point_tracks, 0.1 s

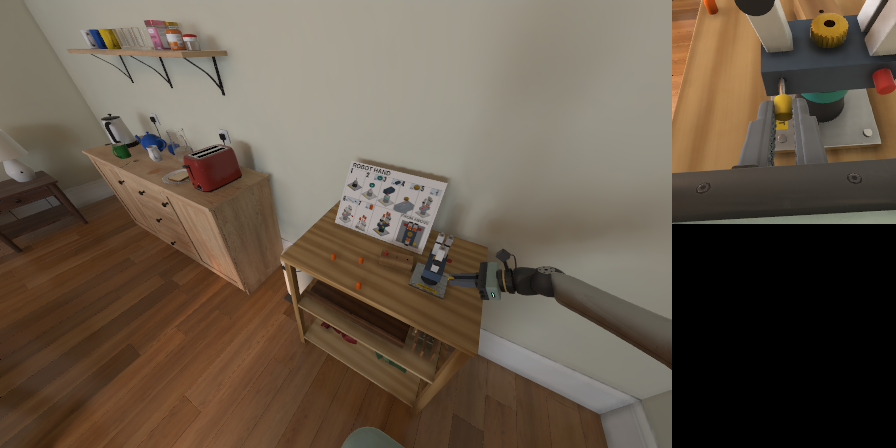R 381 179 722, -73 14 67, 51 -54 67, 13. Base. Camera 1486, 0 -78 -63
0: (498.6, 279.6, 0.642)
1: (452.4, 282.2, 0.711)
2: (454.0, 275.0, 0.733)
base: (0.000, 0.000, 0.000)

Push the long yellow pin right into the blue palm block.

0: (496.3, 278.8, 0.644)
1: (450.8, 280.0, 0.718)
2: (451.8, 275.7, 0.731)
